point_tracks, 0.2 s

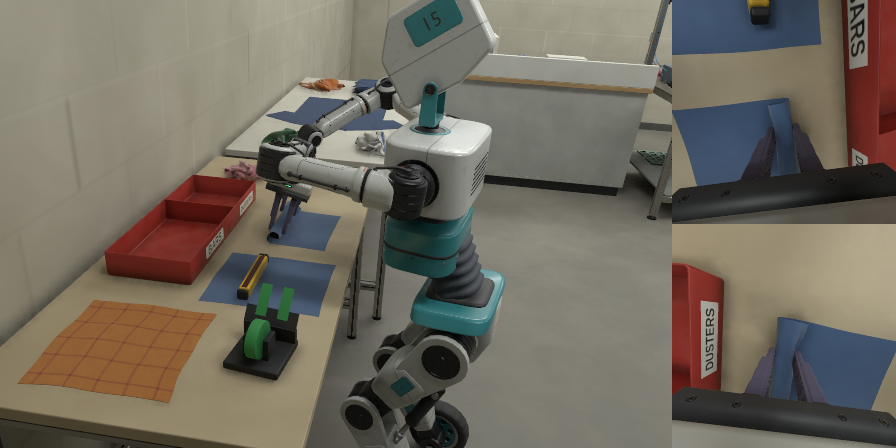R -154 -48 1855, -29 85 44, 94 33 -2, 31. L -176 10 1730, -29 85 44, -94 -33 2, 31. Base. Camera 770, 5 -91 -42
0: (297.4, 175.4, 1.803)
1: (280.5, 205.6, 1.856)
2: (295.2, 210.7, 1.855)
10: (287.0, 191.6, 1.678)
11: (269.3, 223.5, 1.731)
12: (285.0, 229.0, 1.730)
base: (0.000, 0.000, 0.000)

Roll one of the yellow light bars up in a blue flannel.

0: (302.7, 177.4, 1.804)
1: (281.8, 205.0, 1.855)
2: (295.1, 211.5, 1.857)
10: (292.9, 193.2, 1.677)
11: (270.9, 222.4, 1.728)
12: (285.0, 229.2, 1.730)
